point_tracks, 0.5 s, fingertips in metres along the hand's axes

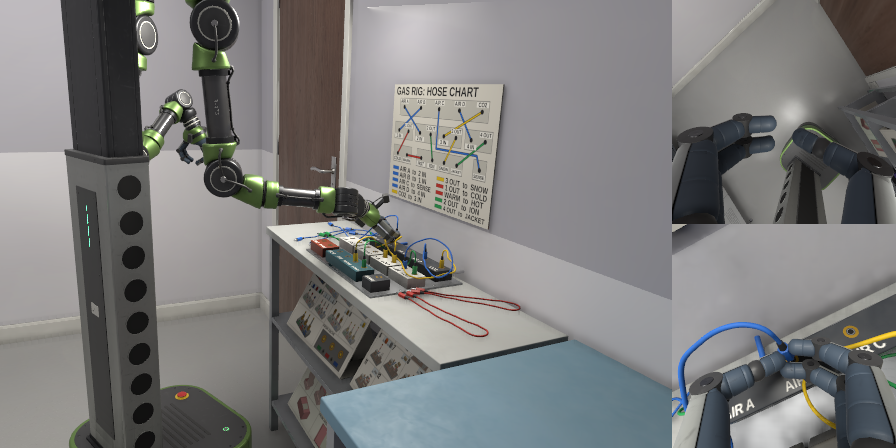R 185 35 1622, 74 57 36, 11 43 -90, 0, tips 0 -7 129, 12 13 133, -12 3 129. L -538 -228 1971, -19 84 51, 94 31 -16, 16, tips 0 17 130, 12 -16 131, -12 -16 131. Base. Camera 1334, 3 -97 -24
0: (366.6, 212.0, 1.580)
1: (393.7, 232.7, 1.631)
2: (395.0, 235.6, 1.613)
3 thumb: (0.000, -0.007, 0.129)
4 index: (0.012, 0.013, 0.133)
5 middle: (-0.012, 0.003, 0.129)
10: (194.1, 133.4, 1.910)
11: (196.8, 164.2, 1.968)
12: (188.4, 161.5, 1.974)
13 thumb: (0.000, 0.017, 0.130)
14 index: (0.012, -0.016, 0.131)
15 middle: (-0.012, -0.016, 0.131)
base: (0.000, 0.000, 0.000)

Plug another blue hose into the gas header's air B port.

0: (367.2, 214.3, 1.583)
1: (393.6, 236.0, 1.634)
2: (394.9, 238.8, 1.616)
3 thumb: (0.000, -0.003, 0.127)
4 index: (0.012, 0.005, 0.129)
